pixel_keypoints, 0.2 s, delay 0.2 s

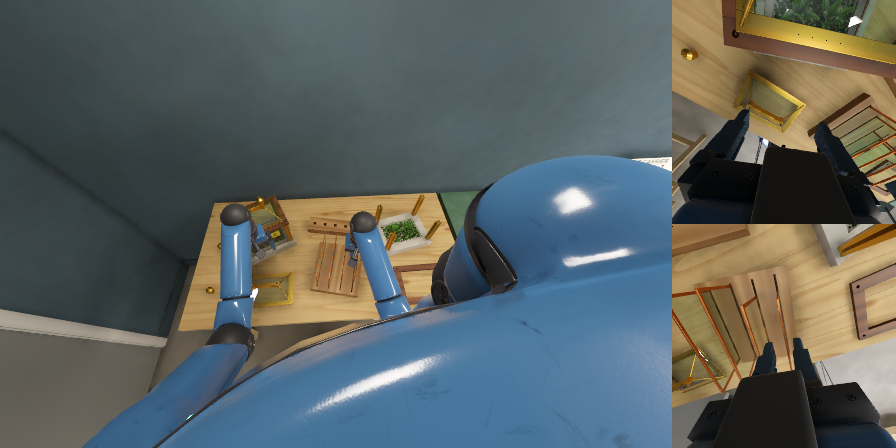R 80 119 851, 0 54 84, 99 12 -8, 27. L -276 100 812, 0 54 84, 89 -39 25, 94. Base. Camera 957, 0 -54 -84

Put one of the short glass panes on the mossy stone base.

R522530539513549534525552534 L412515500 B500500500
